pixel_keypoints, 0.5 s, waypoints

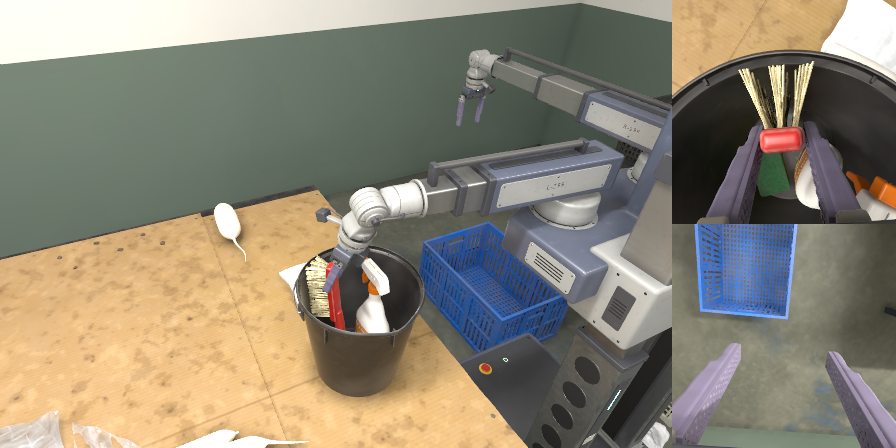R 523 -408 1777, 0 81 59, -91 24 -34, 80. L -8 129 1013, -29 67 68, 47 -52 71, 36. Camera 1705, 0 -81 -59

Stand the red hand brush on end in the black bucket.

R636301500640342500620348500 L511533501503567510485601491
